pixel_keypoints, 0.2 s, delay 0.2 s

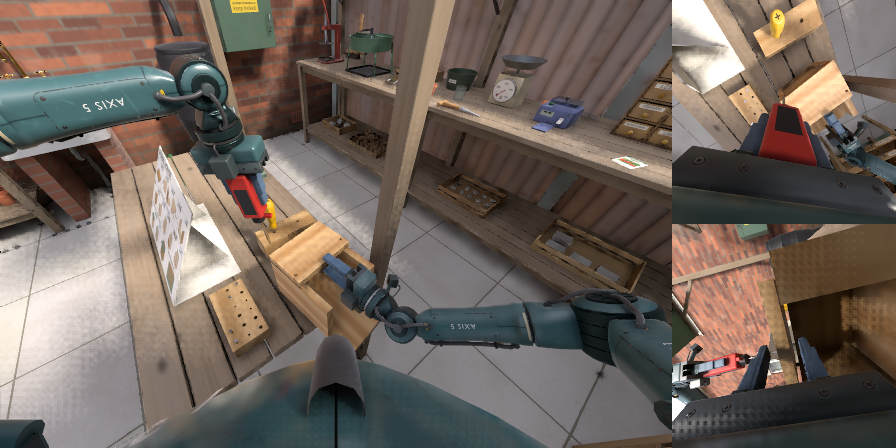R -16 100 587, -72 -48 49, 0 71 70, 40. L -172 -53 488, 8 68 73, 99 -1 -11, 42. Base. Head 0 44. Camera 633, 0 -72 -70

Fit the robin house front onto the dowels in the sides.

R547595436498557458498566414 L352427519393500518368500511 B500500500
